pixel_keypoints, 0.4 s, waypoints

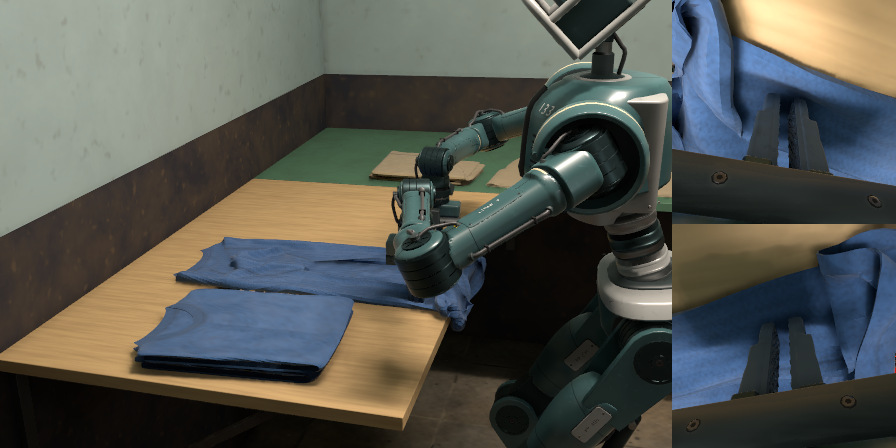R 212 69 1838, 1 96 27, 97 6 -22, 10. L 157 139 1638, 4 92 38, -97 -5 22, 9. Base. Camera 1489, -3 -94 -33

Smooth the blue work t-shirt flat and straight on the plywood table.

R610469495601547495615549495 L593525494583608495602610494 B500500500
